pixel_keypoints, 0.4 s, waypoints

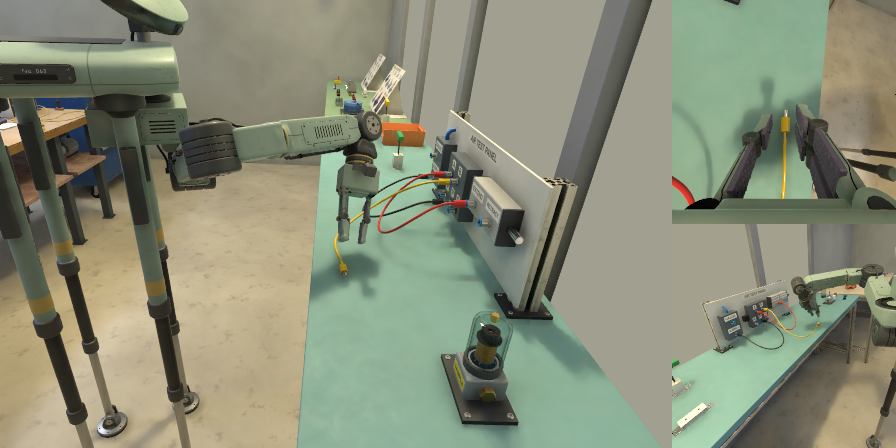R 37 22 901, -9 98 -19, -95 -14 -27, 30. Base. Camera 503, 5 -90 -44

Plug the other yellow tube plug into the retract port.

R516442491521523491499518491 B500500500
